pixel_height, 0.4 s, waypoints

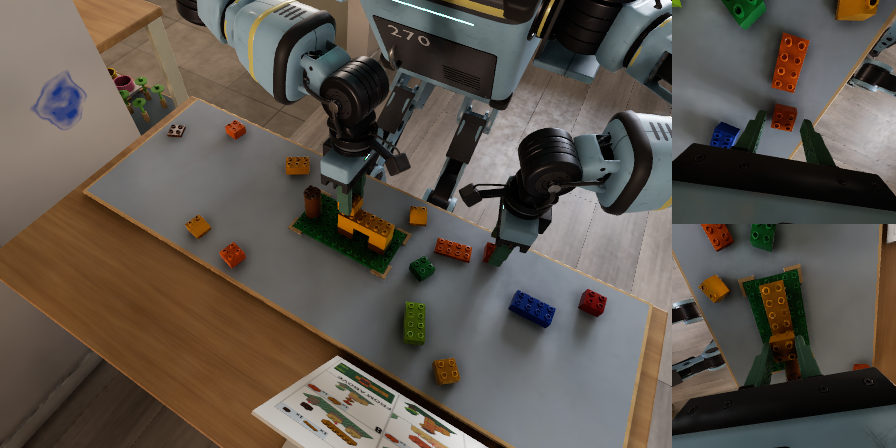R 31 557 434, 2 100 -9, -52 -7 -85, 30. L 287 615 379, 0 100 -1, 30 1 95, 48. Base. Camera 660, 1 82 57, 100 -1 0

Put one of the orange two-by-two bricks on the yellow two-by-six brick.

R350202097496500499470 L494250029500501500460 B499500500
